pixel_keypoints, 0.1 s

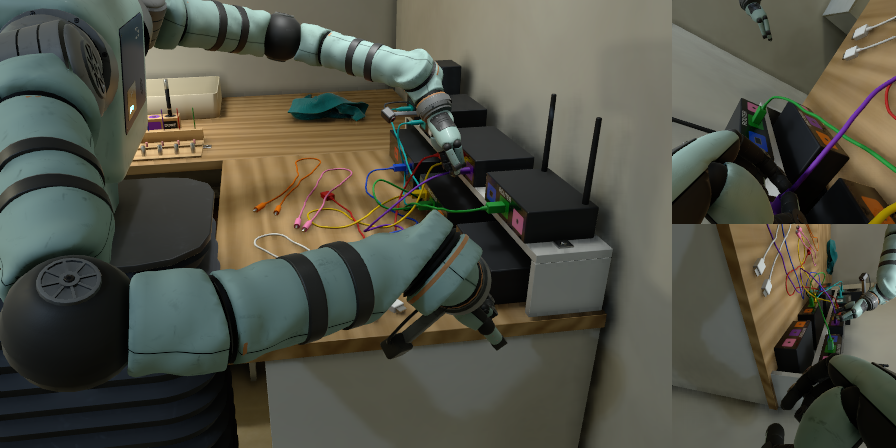R 179 121 698, 63 69 35, -4 -42 90, 8, tips 14 25 91, 15 54 92, 5 37 63. L 215 -87 1135, 29 88 38, -24 -32 92, 0, tips 15 -31 90, 16 -43 92, 5 -38 53. Base. Camera 531, -2 -90 -43

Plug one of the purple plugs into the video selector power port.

R598553500663673497655648503t500499500i500500500m500499500 L602334500615424502621429498t499505501i499491500m500501506 B500500500
